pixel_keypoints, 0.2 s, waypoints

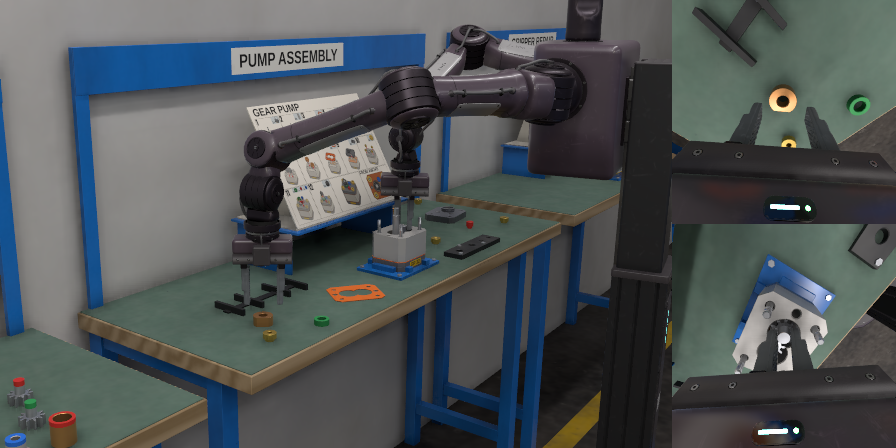R 159 1 1926, -1 97 25, 100 2 -7, 15. L -139 141 1570, -1 97 25, 100 0 3, 52. Base. Camera 1444, 1 -97 -26

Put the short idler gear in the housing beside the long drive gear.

R567425499556499500576499499 L426518500 B500500500
